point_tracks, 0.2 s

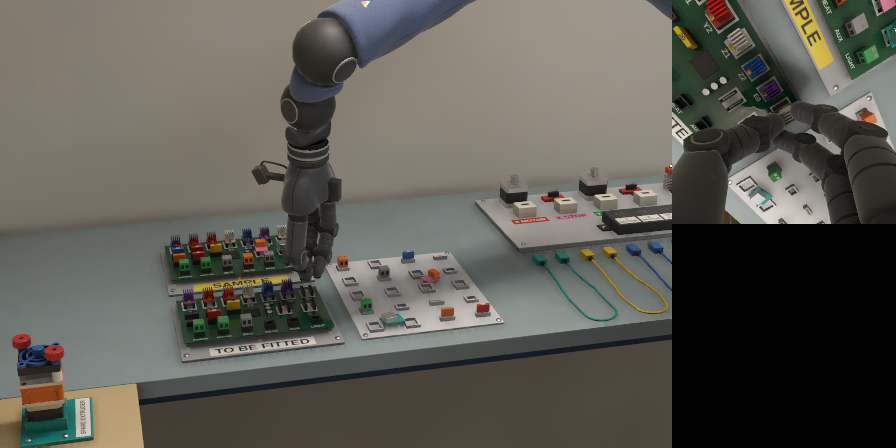R -41 62 1691, -1 87 49, 38 -45 80, 0, tips 0 -11 176, 15 15 178, -15 -2 173. Base. Camera 774, -1 -92 -39
0: (307.4, 193.7, 1.631)
1: (304.9, 267.1, 1.683)
2: (310.3, 260.7, 1.699)
3: (0.000, -0.011, 0.176)
4: (0.015, 0.015, 0.178)
5: (-0.015, -0.002, 0.173)
base: (0.000, 0.000, 0.000)

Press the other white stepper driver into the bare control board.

0: (307.2, 198.1, 1.633)
1: (304.8, 271.3, 1.684)
2: (309.9, 264.8, 1.700)
3: (0.000, 0.017, 0.158)
4: (0.015, -0.015, 0.163)
5: (-0.015, -0.014, 0.166)
